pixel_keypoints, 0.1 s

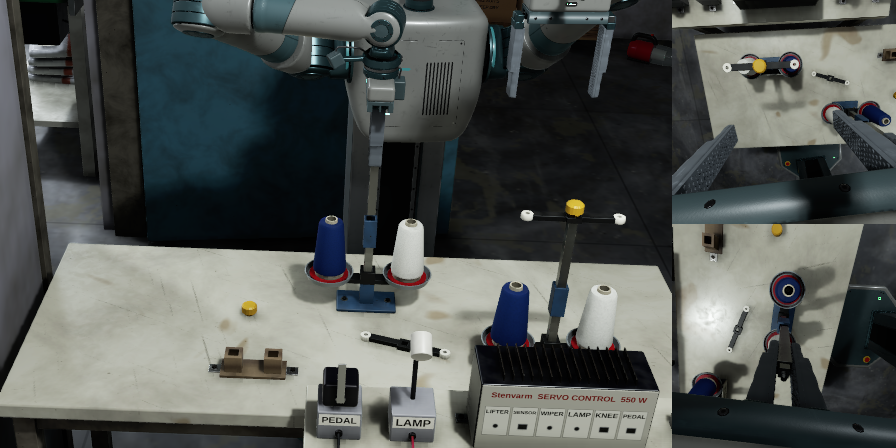R 72 -125 1884, -4 86 51, 1 -51 86, 15. L 360 -225 1667, -4 86 51, -100 1 -10, 128. Base. Camera 1169, 4 -86 -50

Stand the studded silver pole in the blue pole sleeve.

R541313500537405503537398496 L725192500 B500500500
